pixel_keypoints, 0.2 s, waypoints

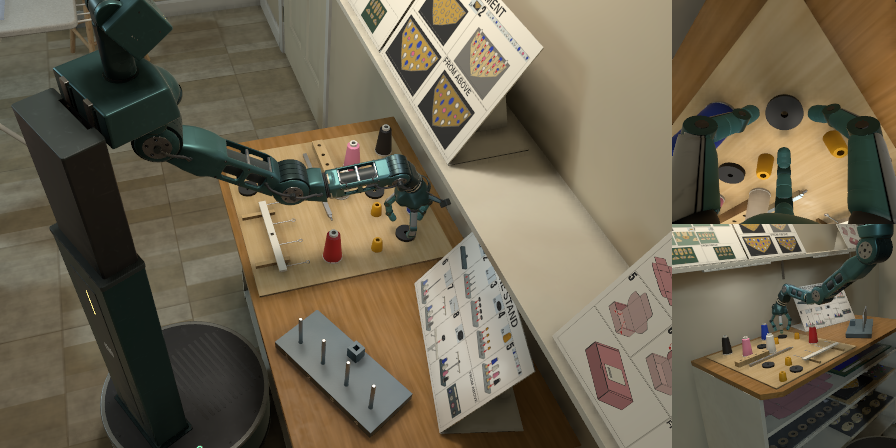R 198 -5 1886, -4 67 74, -83 39 -40, 66, tips 0 -41 152, 35 20 152, -36 21 152. Base. Camera 1440, 4 -67 -74

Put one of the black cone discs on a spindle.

R574457507582493508556512506t500500500i500500500m500500500 B500500500
